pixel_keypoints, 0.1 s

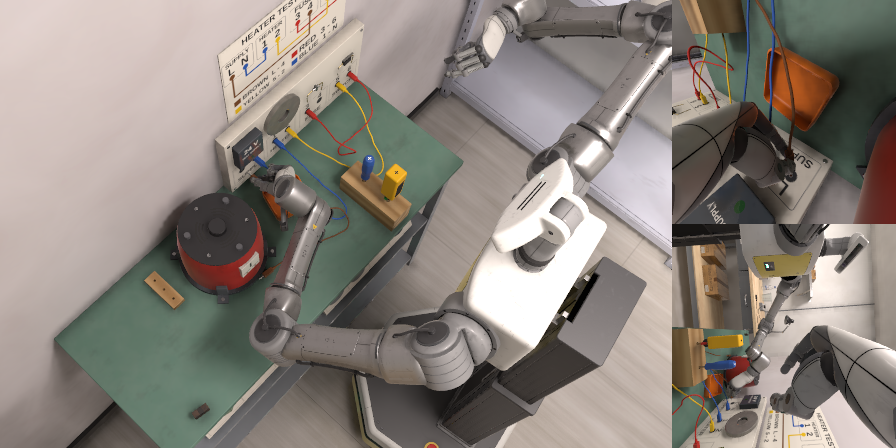R 274 -377 1693, -84 29 45, -10 73 -67, 19, tips 15 26 134, 17 76 135, 7 47 80, -10 43 71. L -206 -119 1870, -83 -16 54, -56 33 -76, 0, tips 17 -39 133, 18 -61 135, 7 -49 68, -11 -46 60. Base. Camera 1755, 6 -40 -92

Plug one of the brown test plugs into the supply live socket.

R660234500613256501613272498t500499500i499500500m500500500r500500500 L455440500417432500422429500t505462480i508538477r500501500 B500500500
